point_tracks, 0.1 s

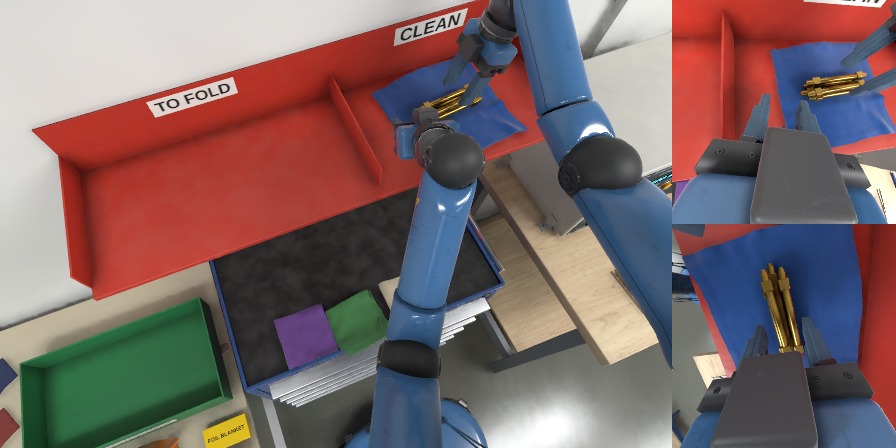R 244 -268 800, -25 51 82, -40 -83 39, 49. L 135 -180 737, -9 -43 90, 99 -13 4, 38. Base. Camera 991, -2 -44 -90
0: (492.5, 33.9, 0.701)
1: (467.3, 100.5, 0.786)
2: (449.0, 76.3, 0.813)
10: (428.9, 140.9, 0.629)
11: (424.5, 122.9, 0.738)
12: (393.3, 126.5, 0.735)
base: (0.000, 0.000, 0.000)

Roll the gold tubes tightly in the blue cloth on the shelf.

0: (498.6, 29.7, 0.695)
1: (469.2, 96.6, 0.780)
2: (452.7, 71.5, 0.807)
10: (429.1, 140.8, 0.629)
11: (424.7, 122.8, 0.738)
12: (393.5, 126.5, 0.735)
